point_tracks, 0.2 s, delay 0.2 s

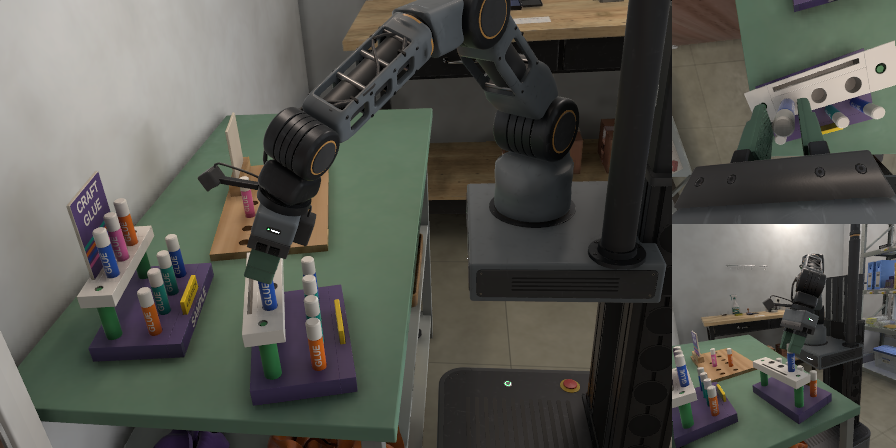R -100 54 906, -31 81 50, 8 -50 86, 30. Base. Camera 678, -10 -86 -49
0: (285.6, 189.4, 0.846)
1: (258.3, 273.3, 0.884)
2: (264.6, 253.0, 0.927)
base: (0.000, 0.000, 0.000)

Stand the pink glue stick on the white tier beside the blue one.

0: (279.9, 113.1, 0.827)
1: (252.1, 202.8, 0.864)
2: (259.2, 184.5, 0.910)
